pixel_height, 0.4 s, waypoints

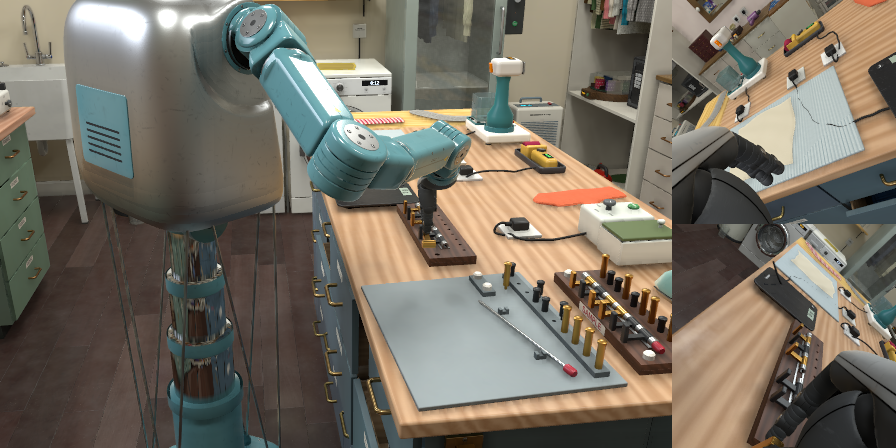R 180 514 1269, 0 100 0, 3 0 100, 0, tips 16 36 124, 17 53 125, 6 46 63. L -215 410 1901, 0 100 0, -85 0 -53, 96, tips 15 12 123, 21 -106 124, 4 -106 125. Base. Camera 632, 0 37 93, 100 0 0

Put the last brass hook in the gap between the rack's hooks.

R424218118500465500500t502512496i502488495m500500500 L259106222 B500500500
